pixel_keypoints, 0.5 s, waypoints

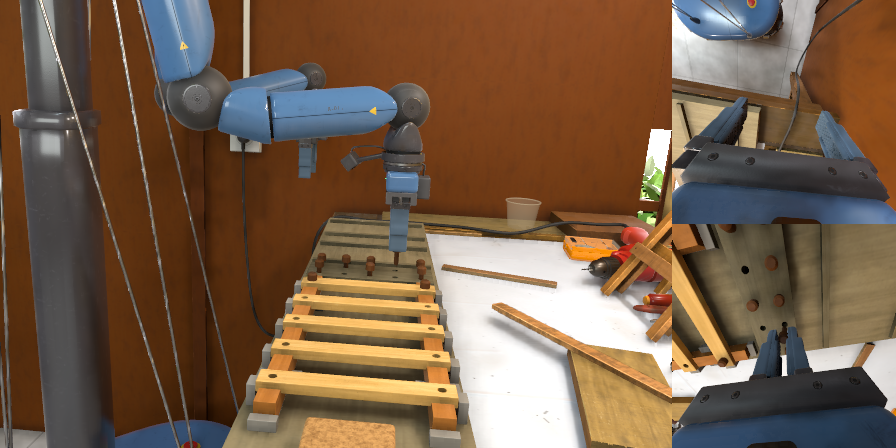R 104 31 967, -4 97 23, 9 -23 97, 13. L -71 -135 1445, -4 97 23, 9 -22 97, 94. Base. Camera 349, 4 -97 -24

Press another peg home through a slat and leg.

R579407403573527411573522400 L472347500 B500500500
